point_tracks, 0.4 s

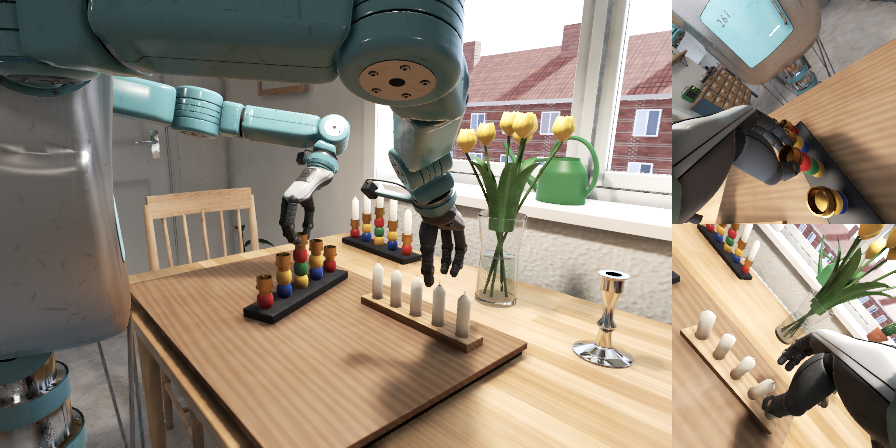R 174 81 727, 0 97 23, 67 -17 72, 52, tips 15 13 124, 24 80 125, 6 80 125. L -72 22 880, 0 97 23, 52 -20 83, 22, tips 15 -29 124, 24 -65 125, 7 -66 125. Base. Camera 374, 0 -97 -23
0: (443.0, 200.9, 0.700)
1: (427.7, 277.2, 0.701)
2: (449.1, 266.4, 0.754)
3: (0.015, 0.013, 0.124)
4: (0.024, 0.080, 0.125)
5: (0.006, 0.080, 0.125)
10: (297.8, 174.9, 0.853)
11: (305.2, 231.9, 0.898)
12: (293.0, 236.4, 0.863)
13: (0.015, -0.029, 0.124)
14: (0.024, -0.065, 0.125)
15: (0.007, -0.066, 0.125)
base: (0.000, 0.000, 0.000)

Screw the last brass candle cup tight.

0: (443.1, 201.2, 0.700)
1: (427.8, 277.5, 0.701)
2: (449.2, 266.7, 0.753)
5: (0.006, 0.081, 0.125)
10: (298.2, 175.0, 0.852)
11: (302.1, 231.4, 0.902)
12: (296.9, 237.4, 0.856)
13: (0.015, -0.027, 0.124)
14: (0.024, -0.069, 0.125)
15: (0.006, -0.070, 0.125)
